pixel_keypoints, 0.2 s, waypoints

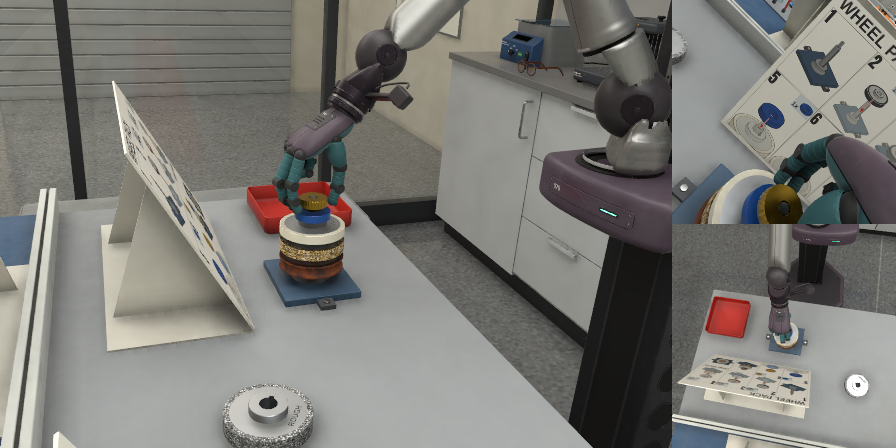R -34 -36 1021, -4 92 39, -88 16 -45, 48, tips 15 15 124, 24 78 126, 7 78 125, -10 40 66, -22 39 59. Base. Camera 504, 5 -92 -39

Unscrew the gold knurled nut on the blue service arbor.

R480346500498463486456461512t501500500i500501499m500500500l500500500 B500500500
